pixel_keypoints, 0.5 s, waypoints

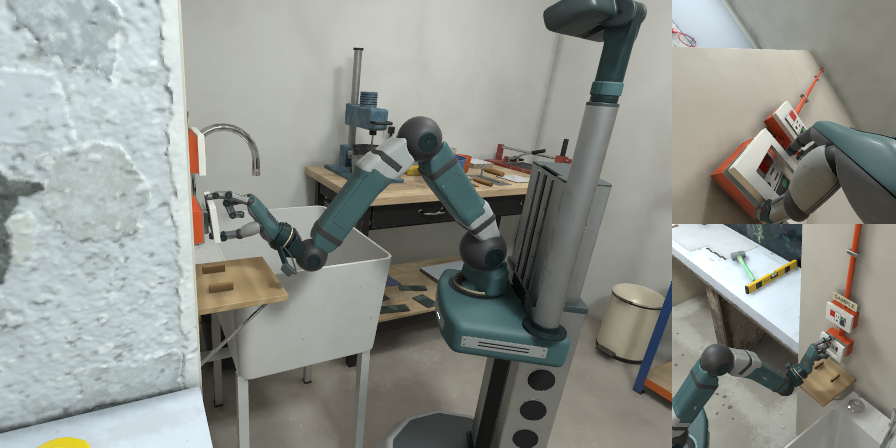R -255 -17 866, -98 6 -20, 1 -94 -34, 47, tips 15 4 125, 15 87 125, 7 44 63. Base. Camera 437, 6 -94 -33

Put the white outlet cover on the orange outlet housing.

R429485496372506491370470497t500522499i502479498m500500500 B500500500
